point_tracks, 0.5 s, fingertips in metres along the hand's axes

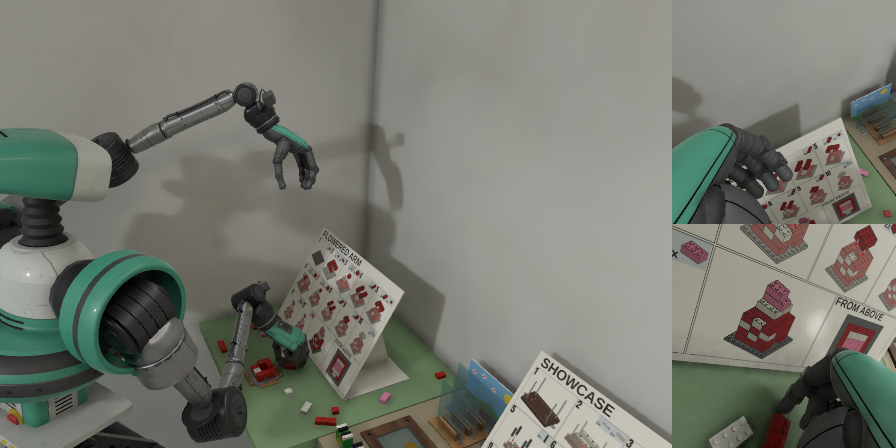R -115 359 1382, -3 92 40, 100 6 -6, 21, tips 15 22 124, 15 72 125, 6 44 74, -10 40 66, -21 39 59. L -91 -91 1203, 2 100 4, -91 3 -42, 45, tips 15 -17 124, 21 -77 125, 4 -77 125, -13 -77 122, -28 -80 109. Base. Camera 878, 3 -92 -38
0: (290.4, 322.5, 1.335)
1: (282.7, 361.0, 1.384)
2: (298.4, 362.2, 1.381)
3 thumb: (0.015, 0.022, 0.124)
4 index: (0.015, 0.072, 0.125)
5 middle: (0.006, 0.044, 0.074)
6 ring: (-0.010, 0.040, 0.066)
7 little: (-0.021, 0.039, 0.059)
10: (293.3, 128.9, 1.198)
11: (280.7, 182.5, 1.189)
12: (307.7, 182.5, 1.216)
13 thumb: (0.015, -0.017, 0.124)
14 index: (0.021, -0.077, 0.125)
15 middle: (0.004, -0.077, 0.125)
16 ring: (-0.013, -0.077, 0.122)
17 little: (-0.028, -0.080, 0.109)
base: (0.000, 0.000, 0.000)

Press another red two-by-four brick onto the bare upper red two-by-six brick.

0: (290.5, 323.1, 1.335)
1: (286.4, 361.9, 1.384)
2: (294.4, 362.6, 1.382)
3 thumb: (0.015, 0.030, 0.124)
4 index: (0.015, 0.064, 0.124)
10: (293.5, 128.9, 1.199)
11: (280.7, 182.5, 1.189)
12: (307.8, 182.6, 1.217)
14 index: (0.021, -0.078, 0.125)
17 little: (-0.028, -0.079, 0.109)
